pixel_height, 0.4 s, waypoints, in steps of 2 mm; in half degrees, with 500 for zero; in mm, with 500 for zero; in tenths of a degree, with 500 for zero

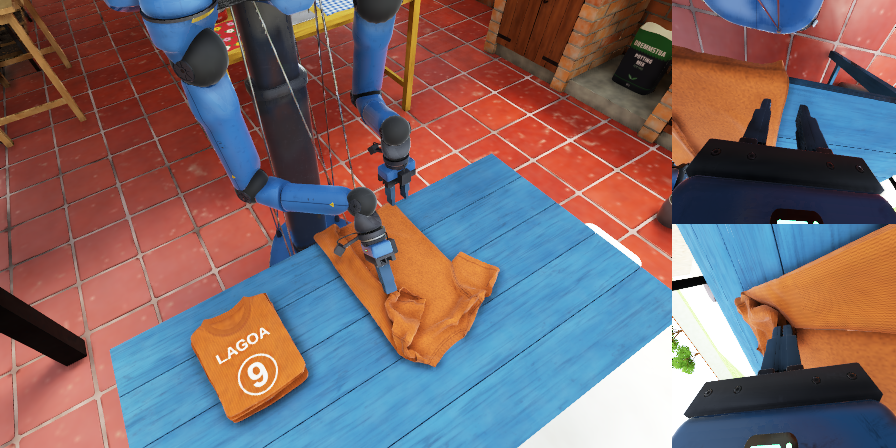R 72 852 459, 27 71 -65, -27 70 66, 2. L 121 844 751, 7 99 -12, 86 0 51, 37. Base. Camera 1676, -6 79 61, 100 7 0

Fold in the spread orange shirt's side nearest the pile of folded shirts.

R389285414504501500498 B500500500
